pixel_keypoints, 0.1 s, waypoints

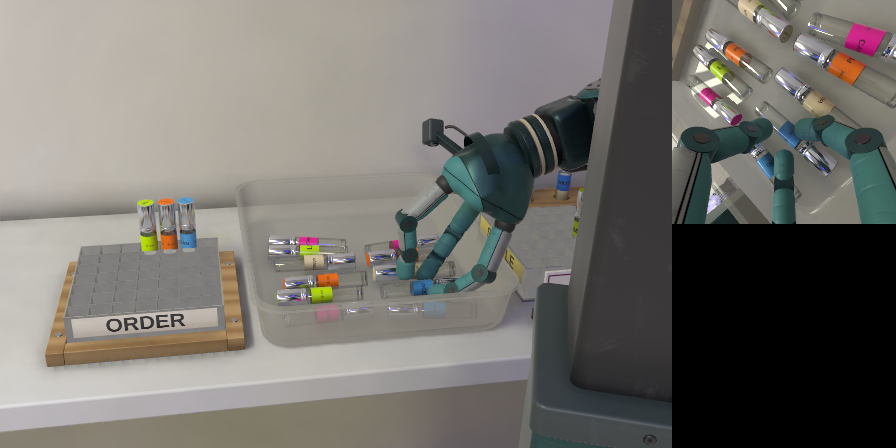R 91 52 819, -52 81 28, 83 40 38, 24, tips 0 -20 152, 17 10 152, -19 11 152. Base. Camera 427, 1 -90 -43

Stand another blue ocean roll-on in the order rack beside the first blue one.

R657442504571570505610598506t500500500i501500500m500500500 B500500500
